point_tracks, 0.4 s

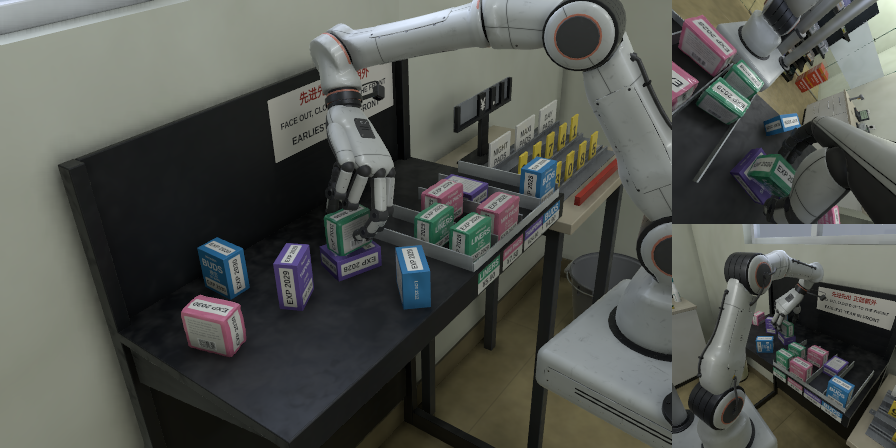R 23 -11 1163, -29 88 38, 59 48 -66, 72, tips 21 20 177, 34 113 178, 9 113 178, -14 57 94, -31 56 84. Base. Camera 651, -8 -87 -48
0: (368.5, 155.6, 1.117)
1: (333.0, 205.0, 1.193)
2: (363.6, 229.1, 1.133)
3: (0.021, 0.020, 0.177)
4: (0.034, 0.113, 0.178)
5: (0.009, 0.113, 0.178)
6: (-0.014, 0.057, 0.094)
7: (-0.031, 0.056, 0.084)
base: (0.000, 0.000, 0.000)

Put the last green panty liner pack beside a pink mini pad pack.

0: (368.5, 155.5, 1.117)
1: (337.2, 208.3, 1.185)
2: (358.9, 225.4, 1.142)
3: (0.021, 0.034, 0.177)
4: (0.034, 0.099, 0.178)
5: (0.009, 0.099, 0.178)
6: (-0.014, 0.057, 0.093)
7: (-0.030, 0.056, 0.084)
